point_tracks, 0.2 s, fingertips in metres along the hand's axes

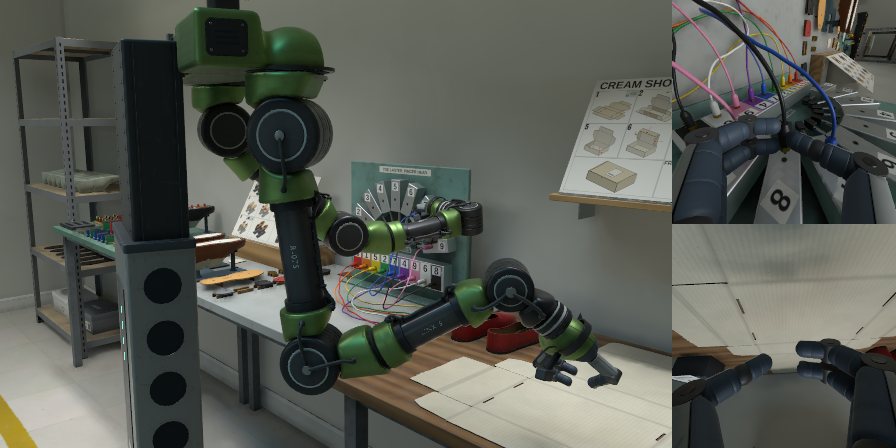R 415 266 1039, 42 73 54, -70 -12 71, 23, tips 0 -20 130, 12 20 130, -12 20 130. L 238 22 1817, -39 44 81, -30 -89 34, 5, tips 0 11 126, 12 -11 130, -12 -11 131. Base. Camera 564, -1 -99 -17
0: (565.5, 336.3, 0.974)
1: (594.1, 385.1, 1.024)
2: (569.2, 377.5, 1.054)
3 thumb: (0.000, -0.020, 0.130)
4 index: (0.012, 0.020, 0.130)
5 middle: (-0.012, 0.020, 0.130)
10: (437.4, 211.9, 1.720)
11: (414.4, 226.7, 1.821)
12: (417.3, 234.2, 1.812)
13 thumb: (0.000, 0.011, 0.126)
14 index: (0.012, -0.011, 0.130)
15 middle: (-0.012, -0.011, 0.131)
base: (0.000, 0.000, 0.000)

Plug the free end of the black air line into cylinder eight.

0: (565.6, 336.3, 0.974)
1: (594.2, 385.1, 1.024)
2: (569.3, 377.5, 1.054)
4 index: (0.012, 0.020, 0.131)
5 middle: (-0.012, 0.019, 0.130)
10: (437.7, 212.1, 1.721)
11: (415.0, 227.6, 1.821)
12: (417.4, 233.7, 1.814)
13 thumb: (0.000, -0.001, 0.120)
14 index: (0.012, 0.005, 0.118)
15 middle: (-0.012, 0.005, 0.118)
